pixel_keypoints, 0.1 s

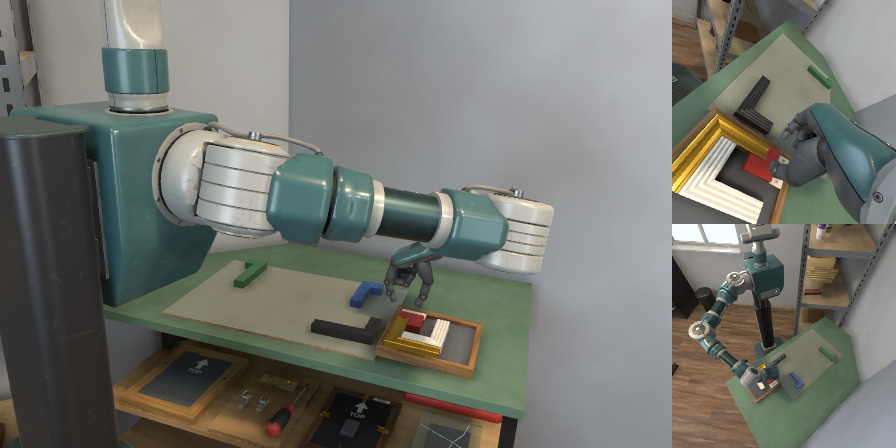R 142 151 1106, -6 94 34, -94 -16 30, 21, tips 15 21 124, 16 72 125, 6 43 74, -10 41 66, -21 39 59. Base. Camera 1428, 3 -94 -33

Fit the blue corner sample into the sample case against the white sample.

R547526520554600539539595537t500500500i500500500m500500500r500500499l500500500 B500500500
